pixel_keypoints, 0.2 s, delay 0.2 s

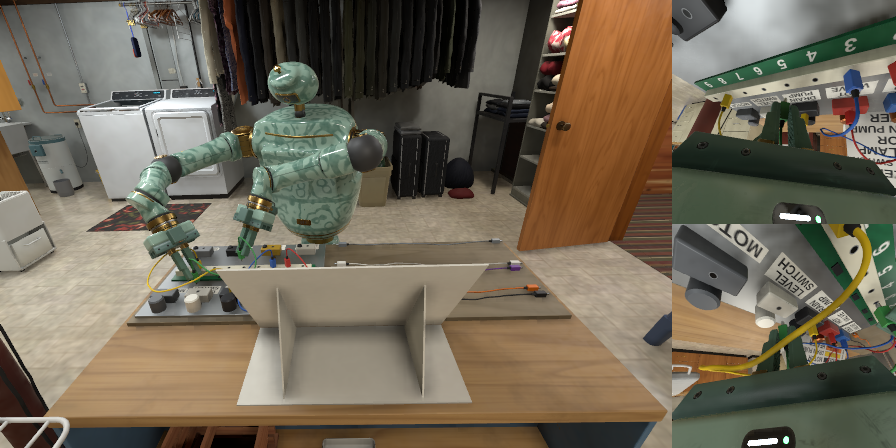R -356 121 782, 49 87 5, 59 -37 72, 12. L -258 74 876, -31 95 -6, 81 23 -54, 12. Base. Camera 537, -3 -90 -43

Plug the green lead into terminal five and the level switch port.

R333512505354578510361572499 L422481504410544508405541500 B500500500
